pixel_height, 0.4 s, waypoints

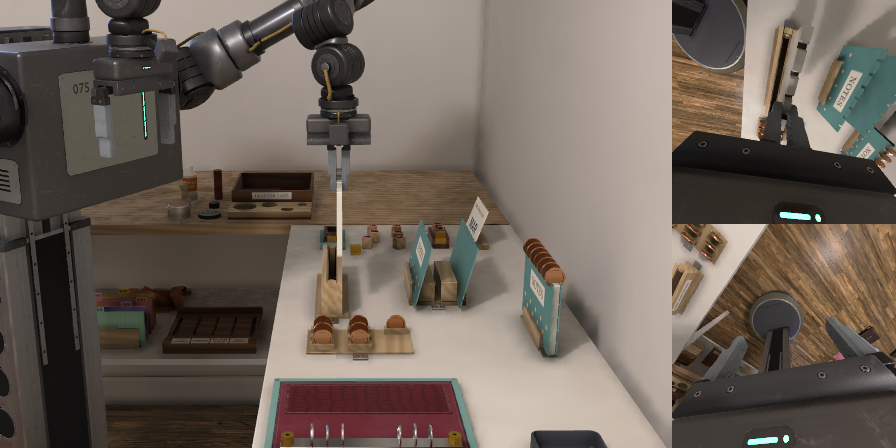R -283 228 1202, 0 100 0, -53 0 -85, 110. L 5 354 1474, 1 100 0, 100 -1 0, 9. Camera 570, 0 28 96, 100 0 0

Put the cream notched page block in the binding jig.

R138141342 L331199185500500501491
